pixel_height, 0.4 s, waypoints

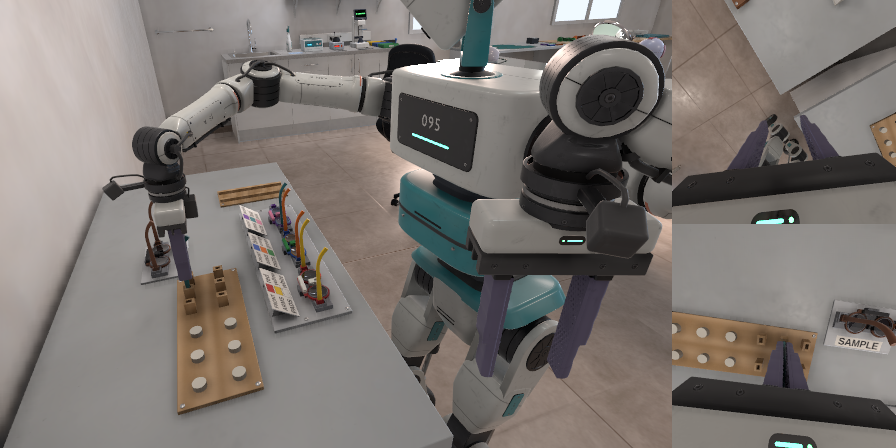R -317 462 658, -3 100 -1, -33 0 94, 5. L 174 314 283, 0 100 0, -100 0 5, 60. Base. Camera 534, -2 48 88, 100 3 0

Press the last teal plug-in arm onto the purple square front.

R190255093500500499496 L522359220500501500500 B500500500
